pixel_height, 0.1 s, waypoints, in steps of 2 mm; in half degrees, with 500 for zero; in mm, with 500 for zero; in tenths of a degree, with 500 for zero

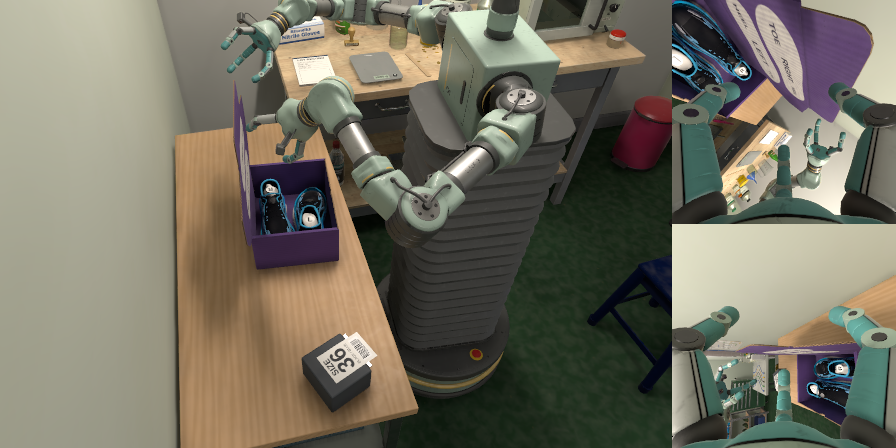R -268 683 1251, -62 34 -71, 33 93 16, 110, tips 0 -63 147, 54 31 146, -54 32 146. L -142 696 959, -55 68 49, -83 -46 -30, 109, tips 0 63 147, 54 -31 147, -54 -31 147. Base. Camera 1941, 0 72 69, 100 1 0

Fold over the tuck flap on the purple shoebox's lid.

R240068630486500484501t500500500i500500500m500500500 L268129629510504512501t500500500i500500500m500500500 B500499501
